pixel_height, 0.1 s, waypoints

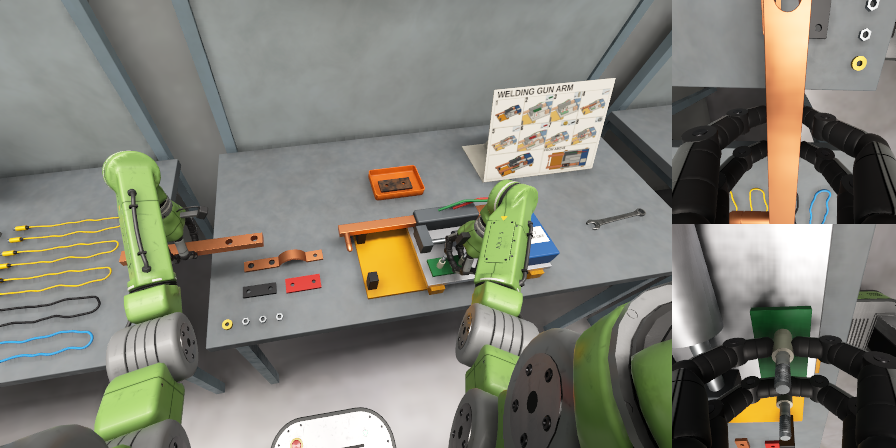R 321 755 410, -17 99 -3, 16 0 -99, 11, tips 19 -14 130, 18 13 131, -18 7 128, -18 -6 128. L -358 657 395, 0 100 0, 16 0 -99, 23, tips 19 20 146, 18 -20 146, -18 -19 146, -18 20 146. Base. Head -9 54. Camera 820, 0 82 58, 100 0 0

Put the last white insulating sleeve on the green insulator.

R455262065500500500504t500498500i500502500m500502500r500498500 L185246168500500500486t500473486i500539477m500538478r500462478 B500500500 E502500
